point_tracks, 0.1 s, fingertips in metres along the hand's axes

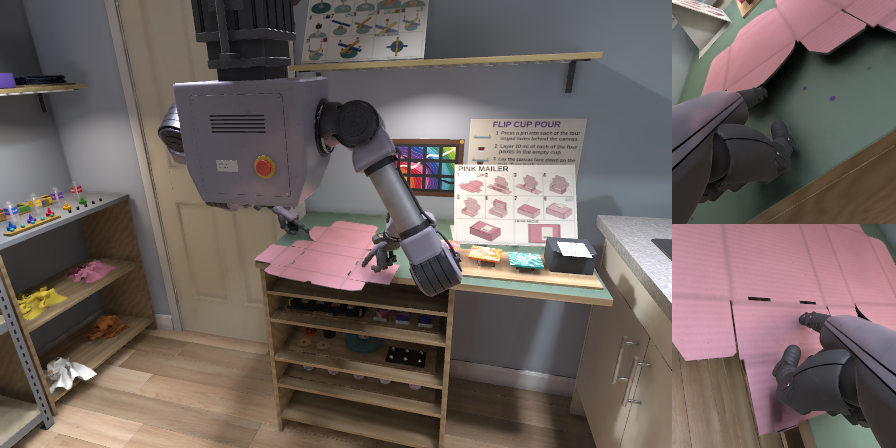R 149 165 1288, 13 98 17, -43 -10 90, 3, tips 32 76 90, 30 143 97, 5 44 75, -11 40 66, -27 37 61. L -189 47 1678, 5 91 42, -97 -6 25, 2, tips 33 -78 95, 31 -146 94, 5 -44 74, -11 -40 66, -27 -37 60. Base. Camera 1448, -4 -93 -36
0: (378.4, 238.7, 1.268)
1: (384.6, 276.7, 1.278)
2: (380.7, 275.1, 1.299)
3 thumb: (0.032, 0.076, 0.090)
4 index: (0.030, 0.143, 0.097)
5 middle: (0.005, 0.044, 0.075)
6 ring: (-0.011, 0.040, 0.066)
7 little: (-0.027, 0.037, 0.061)
10: (285.7, 207.3, 1.628)
11: (286.1, 234.3, 1.681)
12: (291.1, 234.7, 1.675)
13 thumb: (0.033, -0.078, 0.095)
14 index: (0.031, -0.146, 0.094)
15 middle: (0.005, -0.044, 0.074)
16 ring: (-0.011, -0.040, 0.066)
17 little: (-0.027, -0.037, 0.060)
base: (0.000, 0.000, 0.000)

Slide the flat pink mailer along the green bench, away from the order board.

0: (369.3, 234.5, 1.271)
1: (373.0, 273.1, 1.277)
2: (370.0, 271.6, 1.297)
4 index: (0.030, 0.139, 0.101)
5 middle: (0.005, 0.043, 0.074)
7 little: (-0.027, 0.037, 0.062)
10: (285.3, 207.4, 1.628)
11: (285.7, 234.4, 1.682)
12: (291.1, 234.7, 1.676)
13 thumb: (0.034, -0.078, 0.096)
14 index: (0.032, -0.149, 0.089)
17 little: (-0.028, -0.037, 0.060)
